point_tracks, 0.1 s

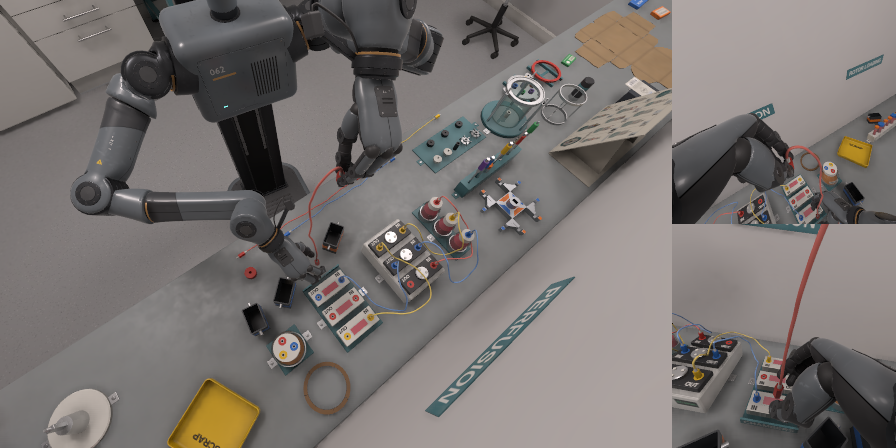R -56 101 838, 39 17 91, 46 82 -35, 32, tips 16 23 124, 26 71 125, 6 71 125, -13 40 66. L 13 -81 488, -41 53 74, -46 -82 33, 0, tips 17 -40 123, 25 -60 126, 6 -37 117, -14 -42 57. Base. Camera 1780, 6 -40 -92
0: (289.9, 258.2, 0.730)
1: (309.3, 253.0, 0.847)
2: (317.8, 269.9, 0.829)
3: (0.016, 0.023, 0.124)
4: (0.026, 0.071, 0.125)
5: (0.006, 0.071, 0.125)
6: (-0.013, 0.040, 0.066)
10: (384.4, 107.6, 0.399)
11: (340.1, 165.0, 0.491)
12: (346.3, 175.0, 0.485)
13: (0.017, -0.040, 0.123)
14: (0.025, -0.060, 0.126)
15: (0.006, -0.037, 0.117)
16: (-0.014, -0.042, 0.057)
base: (0.000, 0.000, 0.000)

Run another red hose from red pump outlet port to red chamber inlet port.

0: (292.8, 257.9, 0.728)
1: (310.7, 255.3, 0.845)
2: (317.4, 268.6, 0.832)
3: (0.016, 0.029, 0.124)
4: (0.026, 0.066, 0.125)
5: (0.006, 0.065, 0.125)
10: (384.4, 107.5, 0.399)
11: (340.1, 165.0, 0.491)
12: (346.3, 175.0, 0.485)
13: (0.024, -0.081, 0.098)
14: (0.022, -0.020, 0.102)
15: (0.006, -0.030, 0.110)
16: (-0.013, -0.042, 0.057)
